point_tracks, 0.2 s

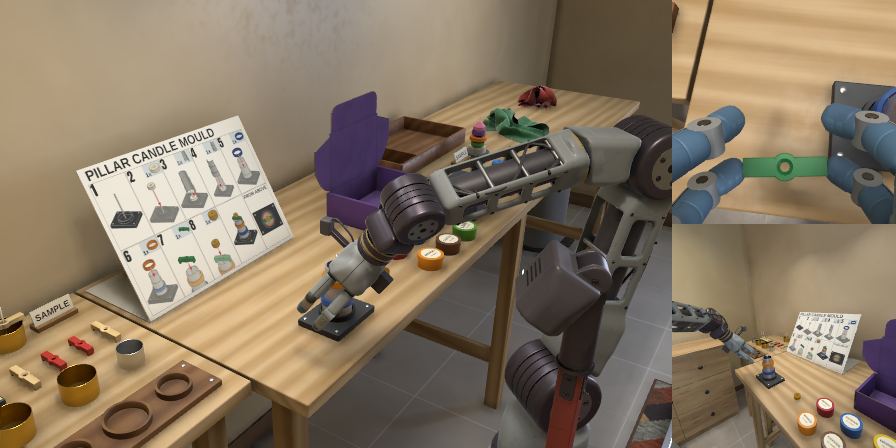R -23 132 1095, -52 61 59, 46 -38 80, 45, tips 19 -30 147, 18 30 147, -18 34 147, -18 -33 147. Base. Camera 695, 0 -90 -43
0: (361.1, 261.4, 1.024)
1: (311.4, 313.4, 1.069)
2: (330.4, 294.4, 1.121)
3: (0.019, -0.030, 0.147)
4: (0.018, 0.030, 0.147)
5: (-0.018, 0.034, 0.147)
6: (-0.018, -0.033, 0.147)
base: (0.000, 0.000, 0.000)

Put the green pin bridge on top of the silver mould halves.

0: (362.2, 228.5, 1.030)
1: (313.5, 280.9, 1.079)
2: (333.7, 263.8, 1.130)
3: (0.019, -0.031, 0.147)
4: (0.018, 0.031, 0.147)
5: (-0.018, 0.024, 0.145)
6: (-0.018, -0.024, 0.145)
